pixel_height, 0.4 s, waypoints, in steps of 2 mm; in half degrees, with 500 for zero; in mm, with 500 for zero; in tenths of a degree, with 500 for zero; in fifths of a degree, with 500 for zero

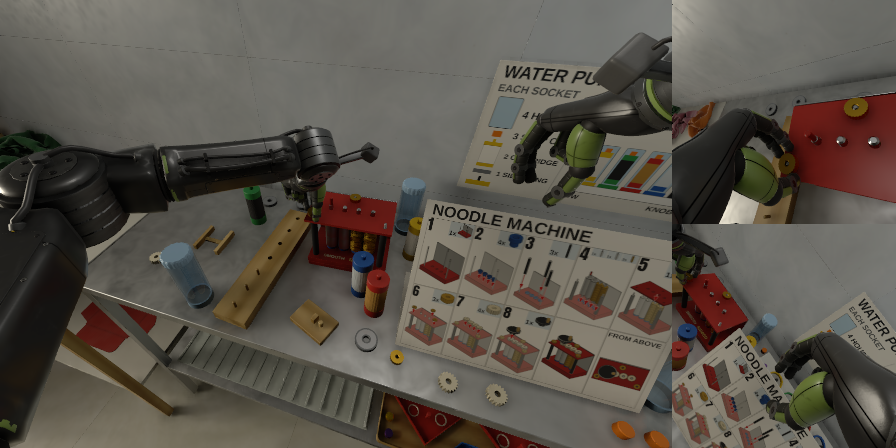R 267 224 312, 0 100 0, -16 0 99, 34, tips 15 22 125, 24 72 126, 7 71 125, -10 40 66, -22 39 59. L -51 416 485, 1 100 0, 35 0 -94, 27, tips 15 -25 124, 24 -67 125, 6 -67 125, -10 -41 58, -22 -41 53. Base. Head 1 43. Camera 1405, 0 69 73, 100 0 0

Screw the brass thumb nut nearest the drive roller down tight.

R537184591500501500501t501500499i500500500m500500500r500500501l501499500 L312210494499412501501t500500500i500500500m500500500r500500503l500502504 B500500500
